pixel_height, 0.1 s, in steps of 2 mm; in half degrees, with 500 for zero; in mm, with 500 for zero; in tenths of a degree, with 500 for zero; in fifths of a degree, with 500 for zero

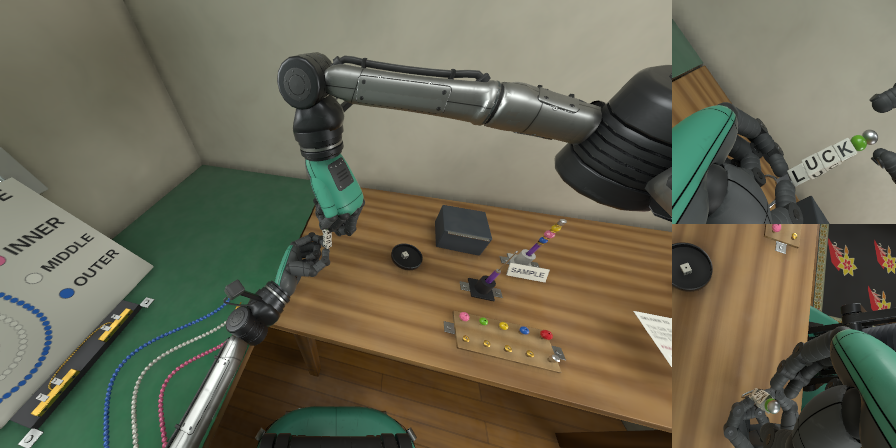R -13 293 303, -33 91 26, 69 42 -59, 29, tips 15 25 124, 23 69 126, 6 69 125, -10 40 66, -21 39 59. L -12 389 304, 95 -19 26, 26 -1 -97, 0, tips 18 -37 106, 19 -55 108, 7 -44 66, -10 -42 58, -21 -41 53. Base. Head 0 38. Camera 1280, 0 72 69, 100 0 0

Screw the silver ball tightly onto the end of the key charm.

R328214494500500500501t500500500i500500500m500500500r500500500l500500500 L330246446t501498499i500503498m500500500r500500500l500500500
